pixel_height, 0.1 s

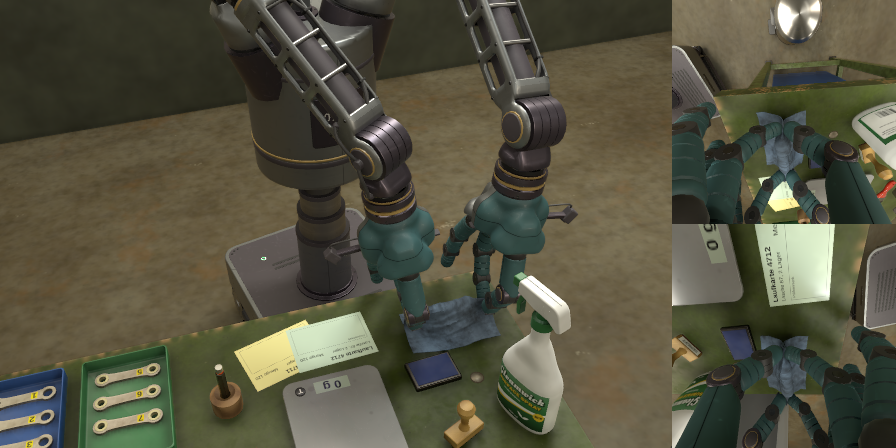R 88 905 856, 15 99 -3, -18 5 98, 0, tips 0 -17 232, 37 124 232, 0 11 235, -37 124 233. L 231 905 886, -12 99 -9, 19 -6 -98, 0, tips 0 13 233, 37 -125 232, 0 -14 235, -37 -124 233. Camera 966, -3 63 78, 100 5 0

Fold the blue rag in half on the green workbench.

R410297093486496497500t500516493i500500500m500477489r500500500 L488281094486496497500t500483492i500501500m500524489r500500500
